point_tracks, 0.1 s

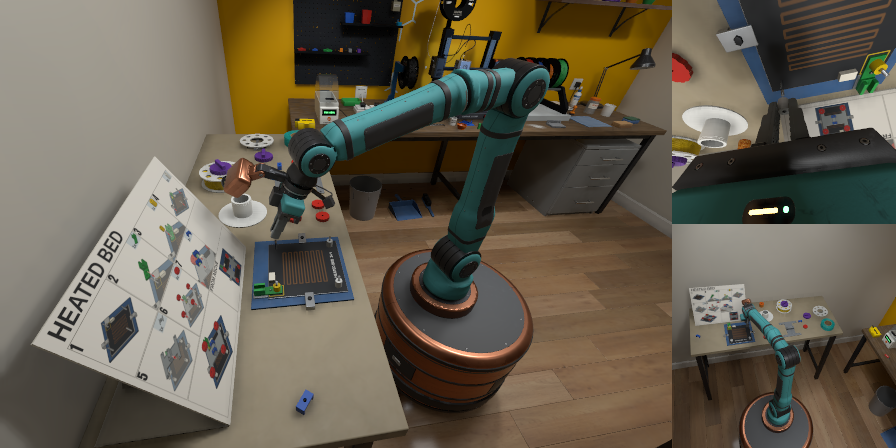R -150 17 775, -44 75 49, 19 61 -77, 14. Camera 563, 6 -79 -61
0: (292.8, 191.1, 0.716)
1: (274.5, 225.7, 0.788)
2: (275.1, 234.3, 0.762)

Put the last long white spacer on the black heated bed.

0: (292.7, 193.1, 0.719)
1: (274.4, 228.3, 0.788)
2: (275.0, 235.5, 0.766)
